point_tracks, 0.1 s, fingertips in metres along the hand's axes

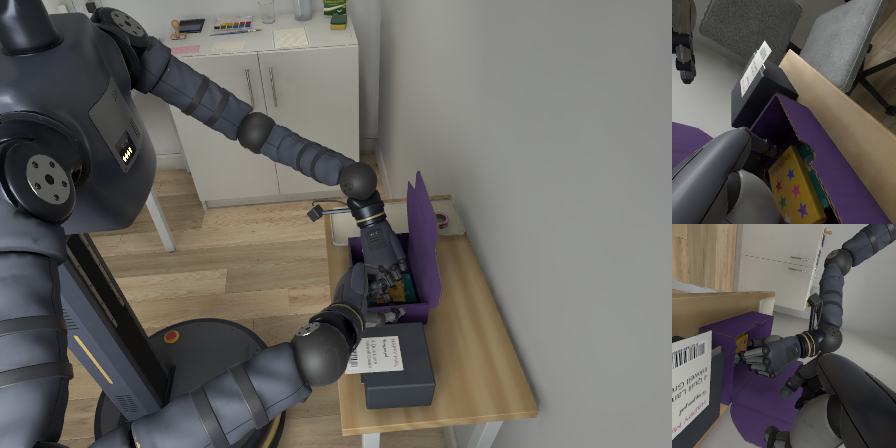R 87 121 734, 81 9 58, -41 -61 67, 20, tips 15 22 124, 15 71 125, 6 44 75, -10 40 66, -21 39 59. L 105 124 927, 35 68 65, -8 -67 74, 63, tips 13 7 124, 15 -98 126, 6 -45 63, -10 -43 56, -22 -42 51. Base. Camera 755, -4 -73 -68
0: (328.4, 298.4, 0.664)
1: (395.4, 307.4, 0.720)
2: (383.1, 289.4, 0.747)
3 thumb: (0.015, 0.022, 0.124)
4 index: (0.015, 0.071, 0.125)
5 middle: (0.006, 0.044, 0.075)
6 ring: (-0.010, 0.040, 0.066)
7 little: (-0.021, 0.039, 0.059)
10: (368.8, 245.7, 0.850)
11: (383.3, 268.6, 0.958)
12: (389.9, 299.8, 0.896)
13 thumb: (0.013, 0.007, 0.124)
14 index: (0.015, -0.098, 0.126)
15 middle: (0.006, -0.045, 0.063)
16 ring: (-0.010, -0.043, 0.056)
17 little: (-0.022, -0.042, 0.051)
base: (0.000, 0.000, 0.000)

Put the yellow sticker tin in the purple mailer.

0: (328.4, 298.3, 0.664)
1: (395.4, 307.3, 0.720)
2: (383.1, 289.3, 0.748)
4 index: (0.015, 0.072, 0.125)
10: (368.9, 245.8, 0.850)
11: (383.2, 268.2, 0.959)
12: (390.0, 300.3, 0.896)
13 thumb: (0.013, 0.006, 0.124)
14 index: (0.015, -0.103, 0.125)
15 middle: (0.006, -0.044, 0.063)
16 ring: (-0.010, -0.042, 0.056)
17 little: (-0.021, -0.041, 0.051)
